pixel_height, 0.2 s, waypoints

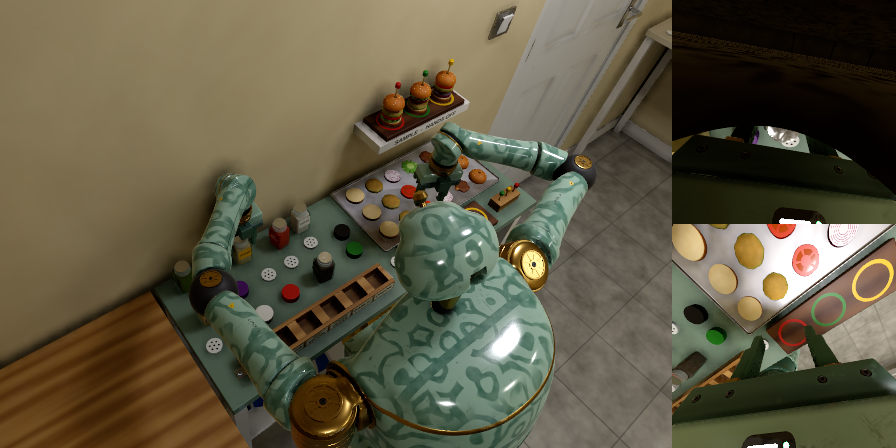R 342 988 888, -1 100 0, 97 1 24, 56. L -148 1082 773, 0 100 0, 83 0 56, 56. Base. Camera 1144, 7 78 62, 100 -9 0

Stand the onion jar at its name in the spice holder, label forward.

R428198156 L240244059500500500483 B500500500
